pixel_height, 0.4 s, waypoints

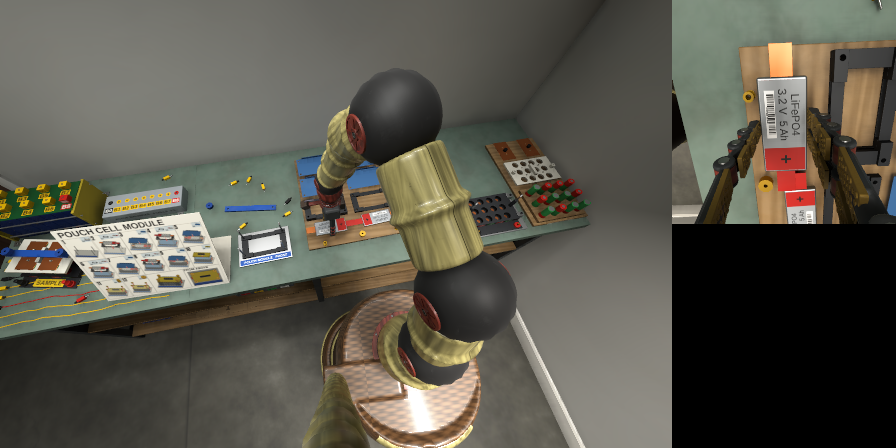R -18 863 430, 0 100 0, -20 0 98, 54. Camera 942, 0 89 45, 100 0 0

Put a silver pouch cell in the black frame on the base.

R318217149500500500495
